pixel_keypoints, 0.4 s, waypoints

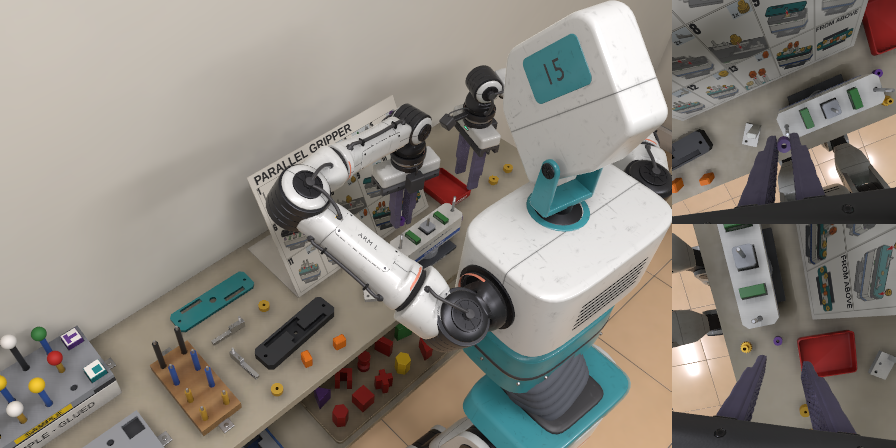R 306 -112 1571, 1 68 74, -37 -68 63, 47. L 138 -11 1420, 0 66 75, 89 -34 29, 17. Base. Camera 2070, 0 -67 -74

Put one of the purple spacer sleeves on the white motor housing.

L570434504569492502561496506 B500500500
